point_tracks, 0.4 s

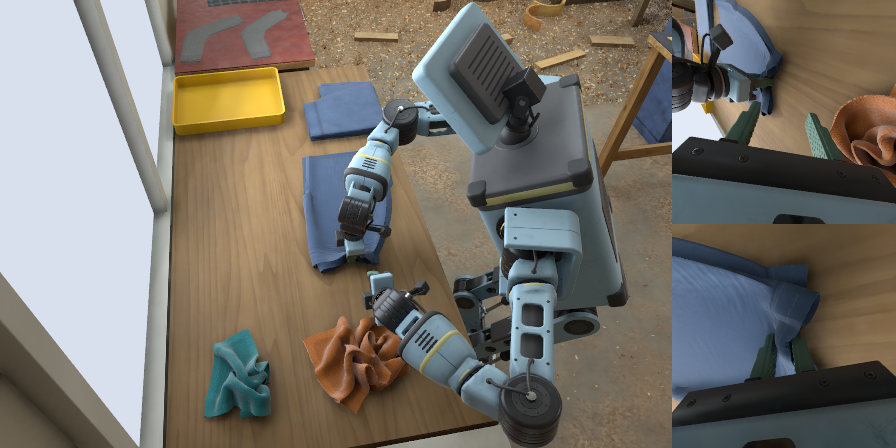R 41 86 1501, -2 55 84, 16 83 -54, 20. L 92 156 1298, -14 -11 98, 13 98 13, 60. Base. Camera 1198, 0 -66 -75
0: (352.0, 230.7, 1.400)
1: (348.6, 247.6, 1.511)
2: (351.1, 259.9, 1.490)
10: (384.8, 300.0, 1.180)
11: (375.1, 303.6, 1.303)
12: (371.2, 271.3, 1.293)
base: (0.000, 0.000, 0.000)

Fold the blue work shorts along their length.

0: (351.9, 232.2, 1.403)
1: (348.4, 247.7, 1.514)
2: (350.3, 257.3, 1.500)
10: (384.6, 300.0, 1.180)
11: (374.9, 303.5, 1.304)
12: (371.0, 271.3, 1.293)
